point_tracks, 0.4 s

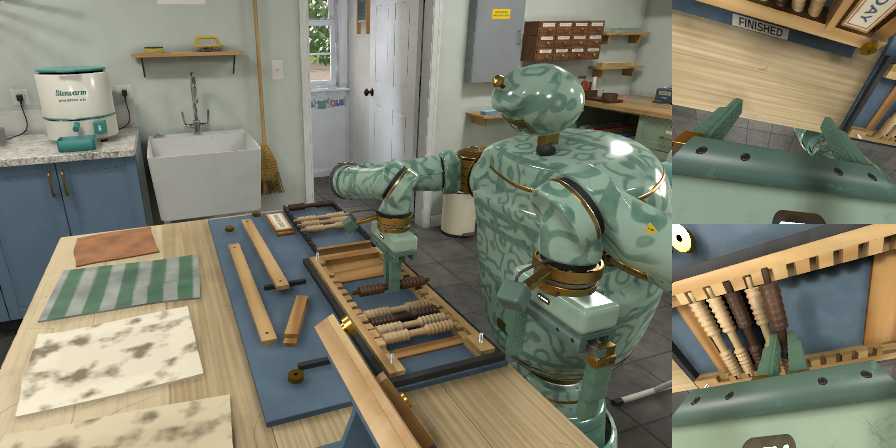R 111 119 980, 1 93 37, -32 -34 88, 11. L 250 177 581, 1 93 37, -33 -35 88, 110. Base. Camera 1420, -1 -93 -37
0: (392.6, 227.0, 0.936)
1: (394.1, 286.5, 0.966)
2: (387.4, 279.4, 0.993)
10: (562.5, 282.8, 0.537)
11: (511.3, 341.9, 0.638)
12: (589.6, 410.0, 0.524)
base: (0.000, 0.000, 0.000)

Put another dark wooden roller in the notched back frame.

0: (394.1, 234.3, 0.942)
1: (394.4, 291.9, 0.977)
2: (390.0, 287.2, 0.995)
10: (562.6, 282.7, 0.537)
11: (511.4, 341.7, 0.639)
12: (589.6, 409.8, 0.524)
